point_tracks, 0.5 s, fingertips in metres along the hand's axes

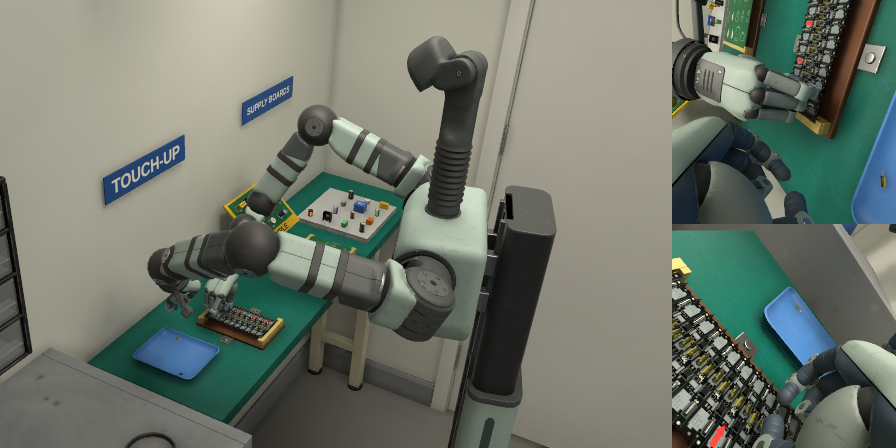R -259 206 1673, -14 90 41, -41 32 -85, 4, tips 15 28 90, 15 52 92, 5 36 62, -8 34 55. L -342 178 1597, -44 68 59, -54 32 -78, 4, tips 14 -27 91, 15 -52 92, 5 -36 62, -8 -34 55. Base. Camera 1049, 8 -87 -49
0: (224.3, 267.5, 1.624)
1: (223.2, 311.8, 1.683)
2: (217.4, 316.4, 1.663)
3 thumb: (0.015, 0.028, 0.090)
4 index: (0.015, 0.052, 0.092)
5 middle: (0.005, 0.036, 0.062)
6 ring: (-0.008, 0.034, 0.055)
10: (194.8, 269.8, 1.527)
11: (172.4, 307.9, 1.588)
12: (180.4, 303.3, 1.606)
13 thumb: (0.014, -0.027, 0.091)
14 index: (0.015, -0.052, 0.092)
15 middle: (0.005, -0.036, 0.062)
16 ring: (-0.008, -0.034, 0.055)
base: (0.000, 0.000, 0.000)

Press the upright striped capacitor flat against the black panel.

0: (231.9, 256.7, 1.639)
1: (233.0, 301.2, 1.698)
2: (227.5, 305.9, 1.678)
3 thumb: (0.014, 0.027, 0.091)
10: (194.7, 269.8, 1.527)
11: (172.4, 307.9, 1.588)
12: (180.4, 303.3, 1.607)
14 index: (0.015, -0.051, 0.092)
15 middle: (0.005, -0.037, 0.062)
16 ring: (-0.008, -0.034, 0.054)
